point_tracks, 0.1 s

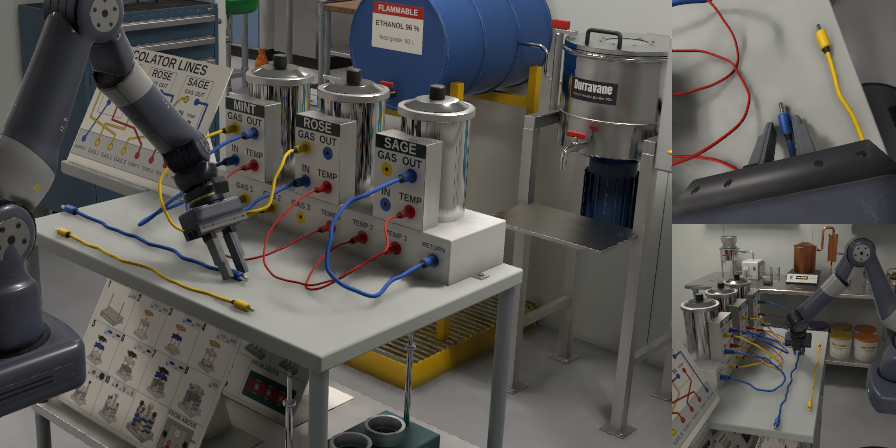R -177 80 1900, 38 92 -6, -66 23 -71, 25. Base. Camera 703, 2 -95 -32
0: (207.1, 205.1, 1.907)
1: (242.4, 265.6, 1.916)
2: (223.3, 272.3, 1.883)
base: (0.000, 0.000, 0.000)

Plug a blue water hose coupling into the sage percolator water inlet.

0: (206.9, 205.5, 1.907)
1: (237.2, 267.7, 1.907)
2: (228.7, 270.7, 1.892)
